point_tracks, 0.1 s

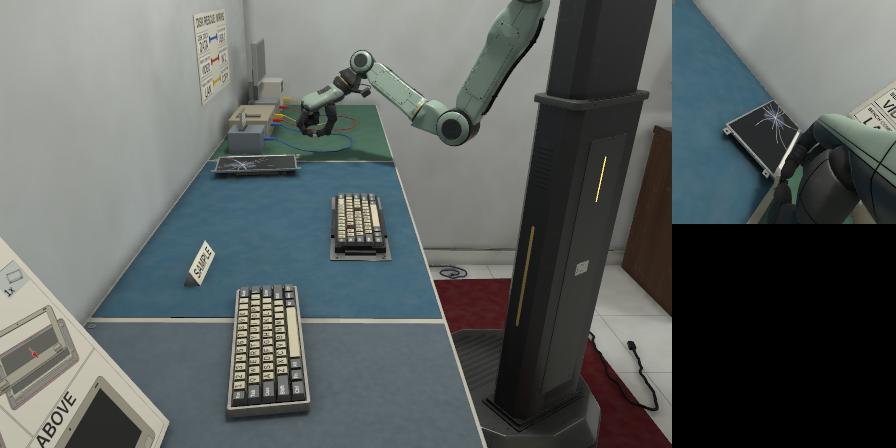R -70 -269 1638, -18 87 47, -95 -3 -31, 2, tips 23 40 129, 25 69 131, 8 54 76, -14 52 67. Base. Camera 505, 0 -91 -41
0: (318.4, 97.3, 1.582)
1: (315.5, 135.8, 1.642)
2: (308.5, 135.2, 1.635)
3: (0.023, 0.040, 0.129)
4: (0.025, 0.069, 0.131)
5: (0.008, 0.054, 0.076)
6: (-0.014, 0.052, 0.067)
base: (0.000, 0.000, 0.000)

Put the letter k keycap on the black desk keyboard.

0: (325.2, 100.1, 1.530)
1: (315.6, 138.3, 1.590)
2: (309.1, 136.8, 1.583)
3: (0.023, 0.045, 0.126)
4: (0.025, 0.064, 0.128)
